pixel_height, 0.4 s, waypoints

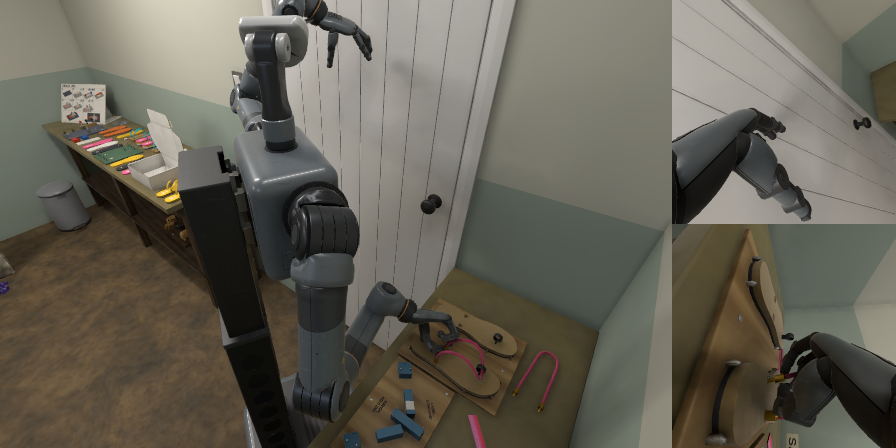R 274 810 546, 38 64 -66, 92 -21 33, 5, tips 17 31 108, 25 62 109, 6 44 75, -13 41 67. L 32 188 1116, 19 95 27, -98 19 2, 96, tips 17 13 122, 29 -106 123, 6 -107 125, -18 -107 121. Base. Camera 848, -2 58 81, 100 3 0

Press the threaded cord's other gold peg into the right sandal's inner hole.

R447346047500500500499t500500500i500499500m500500501r500500500 L348058660 B500500500
